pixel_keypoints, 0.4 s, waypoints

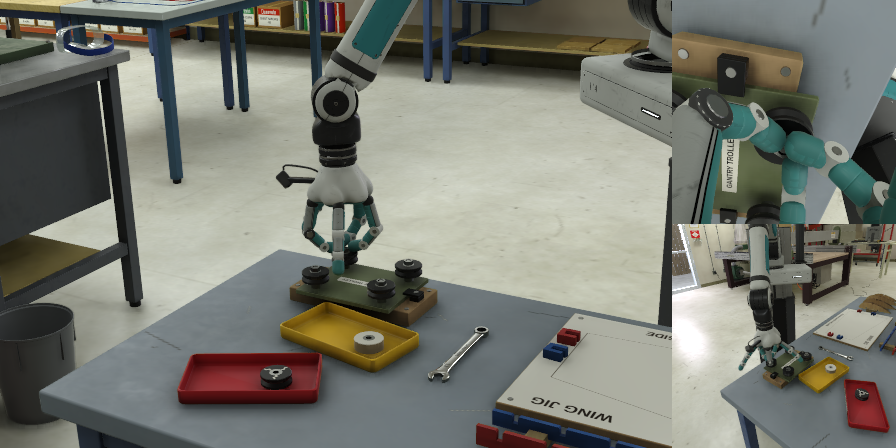R 13 45 1690, 6 95 30, 97 -13 21, 10, tips 0 -12 132, 112 -36 129, 11 -1 127, -2 15 132, -112 -36 130. Base. Camera 690, -4 -94 -35

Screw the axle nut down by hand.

R503435500492544499523537502t500487500i501500500m508518504r490506500l499500499 B500500500
